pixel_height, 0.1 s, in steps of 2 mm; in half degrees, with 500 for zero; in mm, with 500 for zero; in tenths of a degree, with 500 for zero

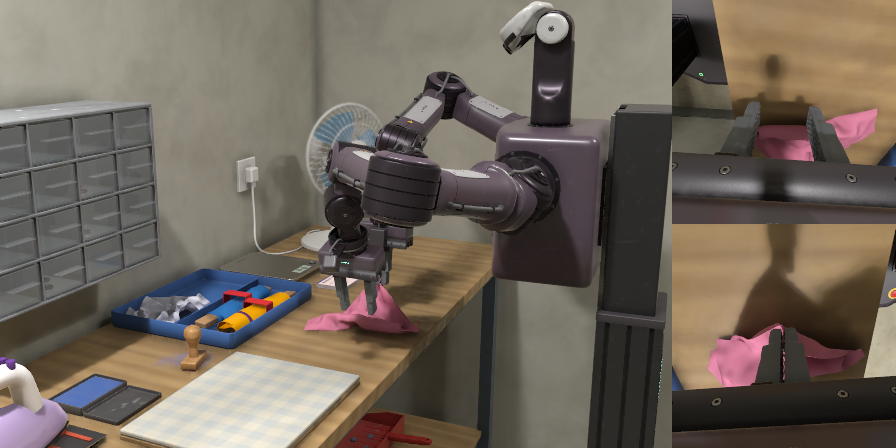R 93 502 1553, -4 100 -4, 91 2 -42, 2. L 37 485 1345, 13 96 26, -89 0 45, 43. Base. Camera 1405, 0 24 97, 100 1 0

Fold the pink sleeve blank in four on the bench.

R378264466495500505498 L353300463505499498500 B500500500
